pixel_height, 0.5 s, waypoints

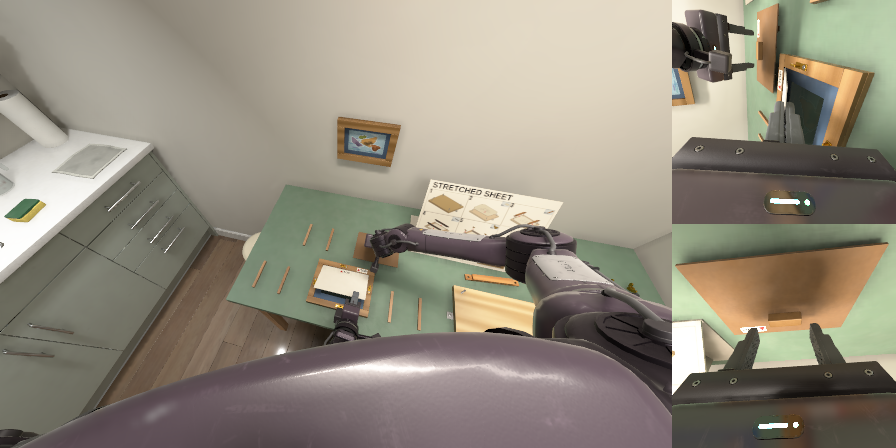R 172 773 448, 14 84 52, -97 1 25, 62. L 65 753 229, 26 46 85, -11 89 -45, 0. Base. Camera 825, 0 82 57, 100 0 0

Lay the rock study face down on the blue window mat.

R378241052 L355295072500500501524 B500500500
